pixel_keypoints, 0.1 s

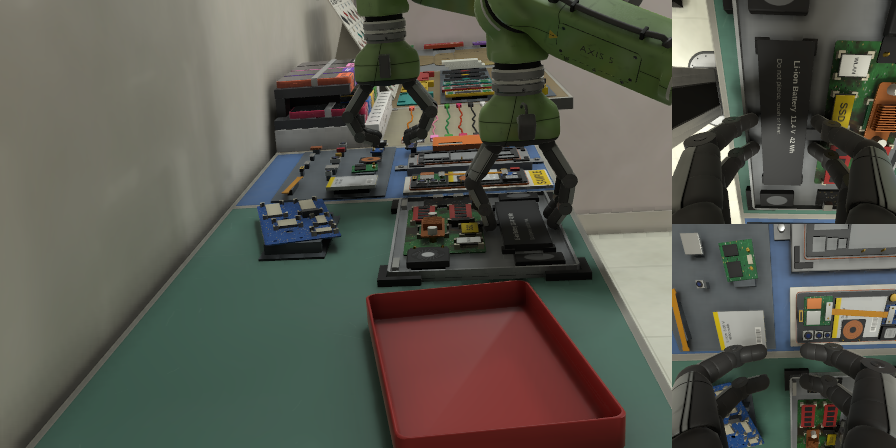R 83 -116 1225, 9 95 29, 99 -5 -14, 32, tips 18 -24 131, 18 24 131, -18 24 131, -18 -24 131. L 224 -12 1018, 8 95 29, -99 4 13, 58, tips 18 37 147, 18 -37 147, -18 -37 147, -18 37 147. Base. Camera 324, -8 -95 -29

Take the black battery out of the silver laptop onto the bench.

R549257500537382500575378500t500500500i500500500m500500500r500500500 L680338500652486500712482501t500498500i500502500m500502500r500498500 B500500500
